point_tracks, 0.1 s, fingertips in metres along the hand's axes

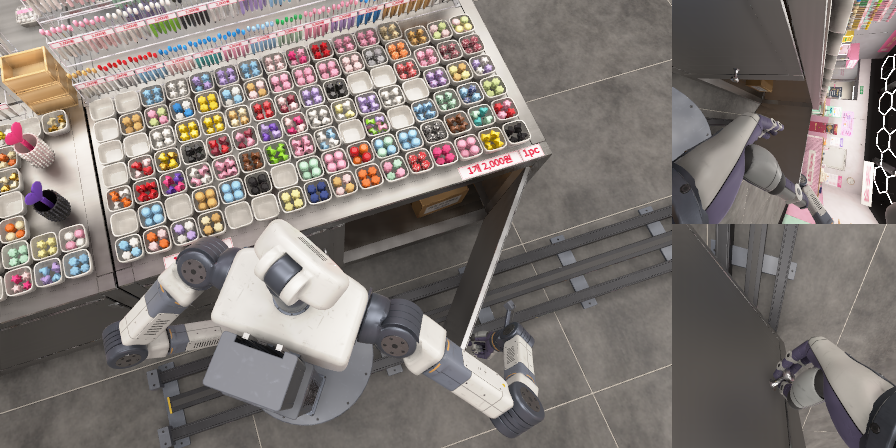R 402 369 1600, -85 8 52, 50 41 76, 0, tips 10 41 121, 24 53 124, 6 50 125, -10 43 56, -22 42 51. L -63 212 1436, 92 -8 -38, -27 56 -78, 96, tips 15 12 123, 21 -106 124, 4 -106 125, -13 -107 122, -28 -104 102. Base. Camera 1992, 0 -33 -94
0: (498.7, 339.7, 1.538)
1: (459.5, 337.3, 1.593)
2: (461.5, 338.8, 1.608)
3 thumb: (0.010, 0.041, 0.121)
4 index: (0.024, 0.053, 0.124)
5 middle: (0.006, 0.050, 0.125)
6 ring: (-0.010, 0.043, 0.056)
7 little: (-0.022, 0.042, 0.051)
10: (276.3, 297.6, 1.481)
11: (306.6, 310.7, 1.390)
12: (319.0, 283.5, 1.481)
13 thumb: (0.015, 0.012, 0.123)
14 index: (0.021, -0.106, 0.124)
15 middle: (0.004, -0.106, 0.125)
16 ring: (-0.013, -0.107, 0.122)
17 little: (-0.028, -0.104, 0.102)
base: (0.000, 0.000, 0.000)

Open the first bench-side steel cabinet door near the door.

0: (516.5, 341.5, 1.529)
1: (476.9, 342.8, 1.585)
2: (479.1, 343.9, 1.600)
3 thumb: (0.026, 0.074, 0.103)
4 index: (0.018, 0.029, 0.111)
5 middle: (0.004, 0.029, 0.111)
6 ring: (-0.010, 0.042, 0.056)
7 little: (-0.021, 0.041, 0.051)
10: (276.2, 297.6, 1.481)
11: (306.5, 310.8, 1.390)
12: (318.9, 283.5, 1.481)
